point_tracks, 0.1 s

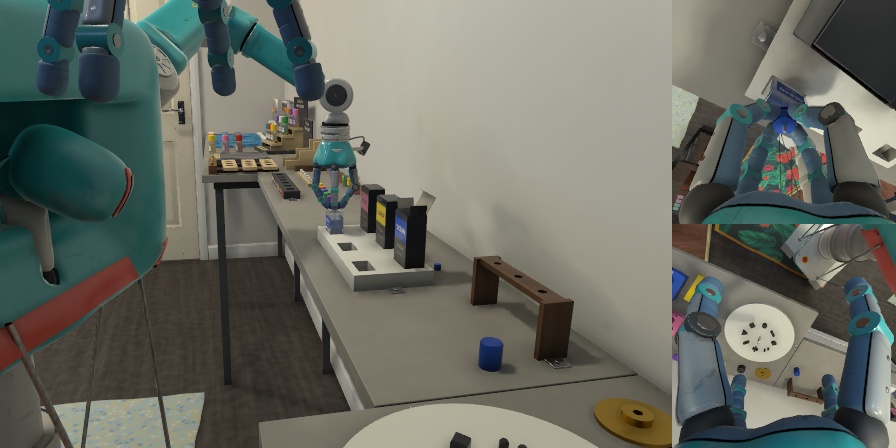R -86 -79 288, -1 97 25, 15 -25 96, 126, tips 0 -73 123, 72 0 123, 0 72 123, -72 0 123. L -3 -44 1093, -1 97 24, 100 1 0, 14, tips 0 15 123, 14 0 122, 0 -13 123, -15 0 122. Base. Camera 321, 1 -97 -25
0: (160.2, -182.3, 0.257)
1: (97.9, 73.6, 0.218)
2: (223.1, 77.7, 0.358)
3: (0.000, -0.073, 0.123)
4: (0.072, 0.000, 0.123)
5: (0.000, 0.072, 0.123)
6: (-0.072, 0.000, 0.123)
10: (334.2, 142.6, 1.065)
11: (342.0, 201.8, 1.093)
12: (325.2, 201.6, 1.093)
13: (0.000, 0.015, 0.123)
14: (0.014, 0.000, 0.122)
15: (0.000, -0.013, 0.123)
16: (-0.015, 0.000, 0.122)
base: (0.000, 0.000, 0.000)

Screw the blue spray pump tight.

0: (160.2, -181.6, 0.257)
1: (98.1, 74.1, 0.218)
2: (223.1, 78.1, 0.358)
10: (334.1, 142.8, 1.063)
11: (337.9, 202.4, 1.088)
12: (329.2, 201.4, 1.097)
13: (0.000, -0.002, 0.113)
14: (-0.009, 0.000, 0.108)
15: (0.000, 0.009, 0.109)
16: (0.007, 0.000, 0.109)
